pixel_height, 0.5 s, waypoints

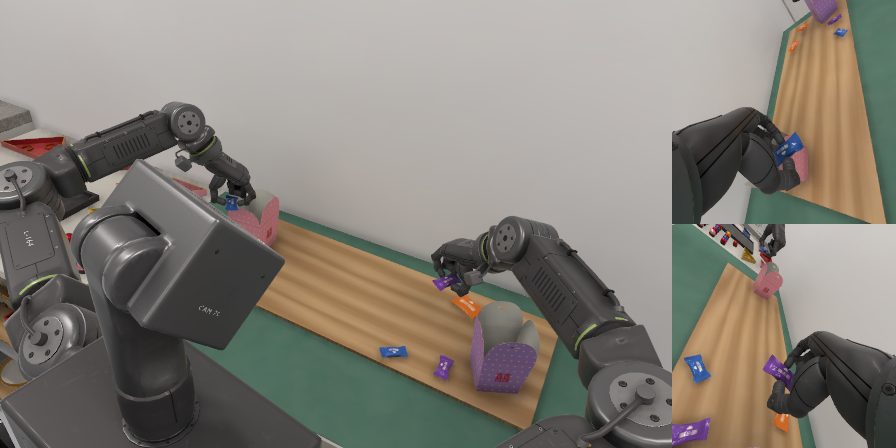R 223 587 700, -4 99 12, -51 -12 85, 12, tips 15 23 90, 14 56 91, 5 38 54, -8 35 49, -18 35 44. L -187 579 913, -11 99 3, -98 -10 -15, 12, tips 14 -22 90, 15 -56 92, 5 -38 54, -8 -35 48, -18 -34 44. Base. Camera 734, 3 56 83, 100 -5 0

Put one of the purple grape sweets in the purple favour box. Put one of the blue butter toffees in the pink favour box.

R504308157508494503488t500502499i501496499m500500500r500500500l500500500 L245188157503482517488t500497499i501504499m500500500r500500500l501501501 B500500500
